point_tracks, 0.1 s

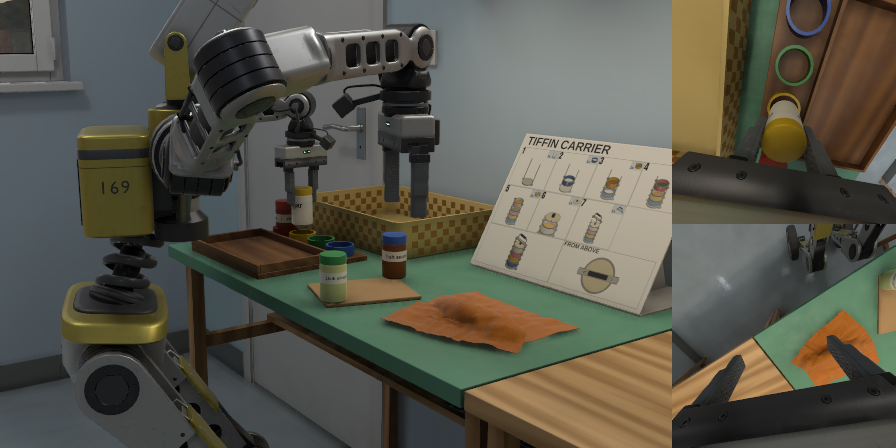R 95 -32 1176, 1 98 20, -23 -20 95, 110. L -77 -59 1916, 1 98 21, -83 12 -54, 46. Base. Camera 446, -1 -98 -20
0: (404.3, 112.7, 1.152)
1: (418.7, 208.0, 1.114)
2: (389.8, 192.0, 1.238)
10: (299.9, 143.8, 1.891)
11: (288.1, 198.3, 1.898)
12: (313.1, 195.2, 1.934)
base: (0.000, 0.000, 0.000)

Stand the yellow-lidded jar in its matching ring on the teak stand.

0: (404.2, 112.7, 1.152)
1: (418.7, 208.0, 1.114)
2: (389.8, 192.0, 1.238)
10: (300.0, 144.9, 1.891)
11: (290.3, 199.2, 1.901)
12: (311.5, 196.5, 1.932)
